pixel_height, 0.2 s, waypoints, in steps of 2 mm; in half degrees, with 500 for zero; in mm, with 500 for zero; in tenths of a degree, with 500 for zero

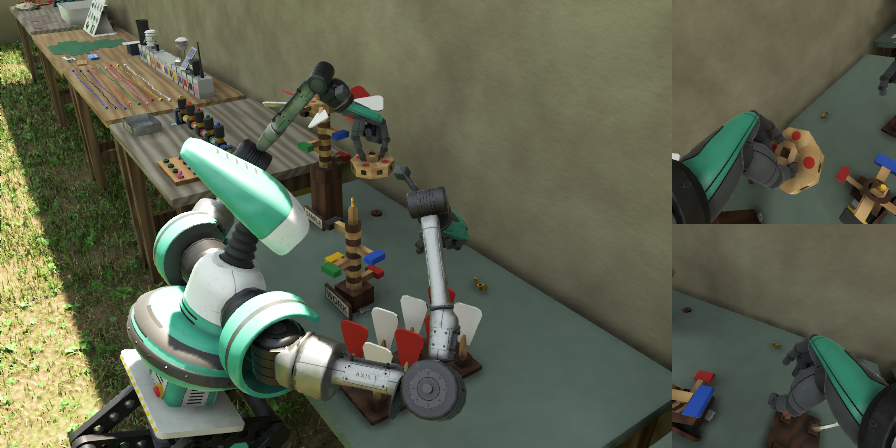R 191 646 1075, -22 91 36, 85 0 53, 32, tips 15 14 124, 14 79 125, 7 43 75, -10 40 66, -21 39 60. L 73 532 1320, 7 99 -14, -96 3 -27, 19, tips 15 -24 124, 15 -71 125, 7 -45 63, -11 -43 56, -22 -42 51. Base. Camera 1629, -1 48 88, 100 3 0

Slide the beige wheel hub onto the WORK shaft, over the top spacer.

R431243491500500500499t500500500i500499500m500500500r500500499l500500500 L358152556499527502485t502473491i504527491m500500500r500500500l500500500 B500500500
